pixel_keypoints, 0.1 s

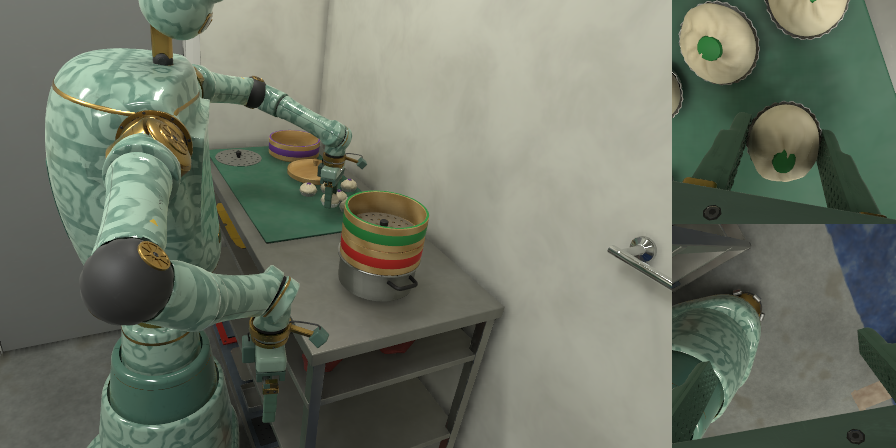R -125 295 878, -11 88 47, 19 48 -86, 110. L -17 -74 1523, -9 88 47, -26 43 -86, 51. Base. Camera 1579, 10 -88 -47

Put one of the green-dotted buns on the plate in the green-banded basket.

R433666500 L505402469498463472504451468 B500500500
